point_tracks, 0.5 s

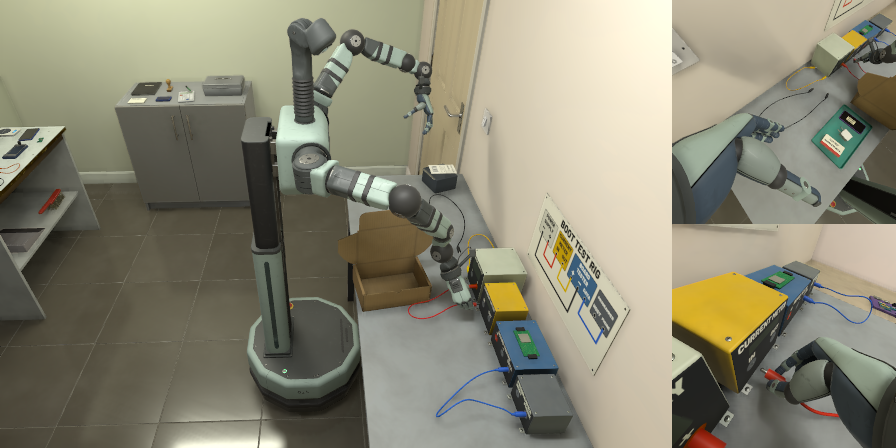R 431 255 1486, 50 59 63, 3 71 -70, 2, tips 13 29 104, 13 51 105, 6 37 55, -8 36 49. L 308 -385 1796, -59 81 6, -80 -57 -18, 81, tips 13 10 103, 18 -89 104, 3 -89 105, -11 -90 102. Base. Camera 1150, -1 -80 -60
0: (457.3, 283.8, 1.410)
1: (469.2, 300.1, 1.493)
2: (470.9, 306.0, 1.478)
3: (0.013, 0.029, 0.104)
4: (0.013, 0.051, 0.105)
5: (0.006, 0.037, 0.055)
6: (-0.008, 0.036, 0.049)
10: (433.6, 97.6, 1.789)
11: (404.8, 115.1, 1.787)
12: (424.9, 131.1, 1.805)
13: (0.013, 0.010, 0.103)
14: (0.018, -0.089, 0.104)
15: (0.003, -0.089, 0.105)
16: (-0.011, -0.090, 0.102)
base: (0.000, 0.000, 0.000)

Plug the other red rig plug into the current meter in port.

0: (459.6, 282.8, 1.409)
1: (470.8, 300.0, 1.492)
2: (472.1, 305.2, 1.478)
3: (0.013, 0.034, 0.103)
4: (0.014, 0.045, 0.103)
